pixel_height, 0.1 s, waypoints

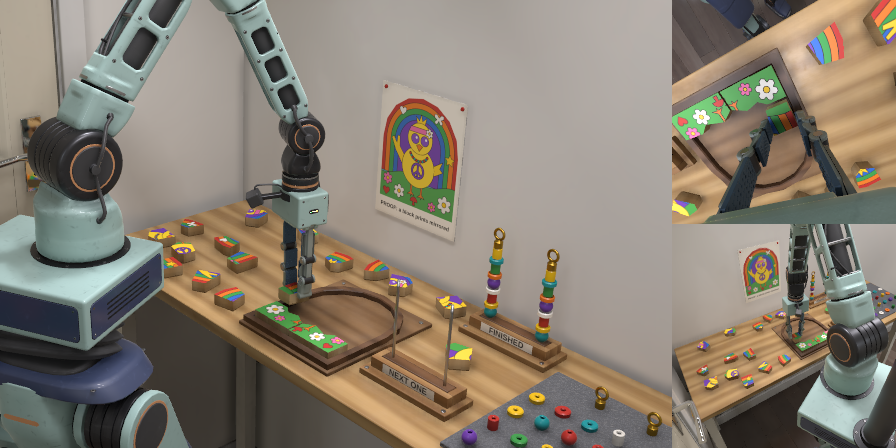R -36 780 1553, 0 100 0, -54 0 84, 38. Base. Camera 848, 2 39 92, 100 -4 0

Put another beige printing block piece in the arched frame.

R296285059500500500496 B500500500
